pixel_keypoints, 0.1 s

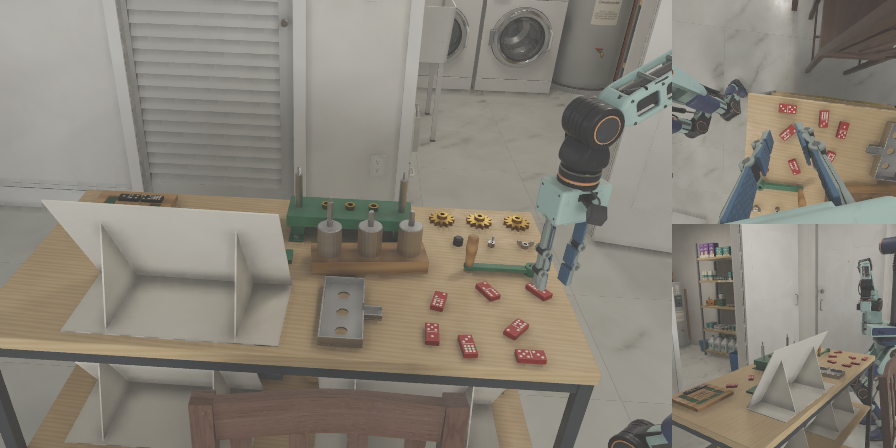R 377 87 1059, -2 86 52, -95 15 -29, 40. Base. Camera 794, 3 -86 -51

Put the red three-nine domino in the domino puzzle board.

R696509521698592518667598522 B500500500
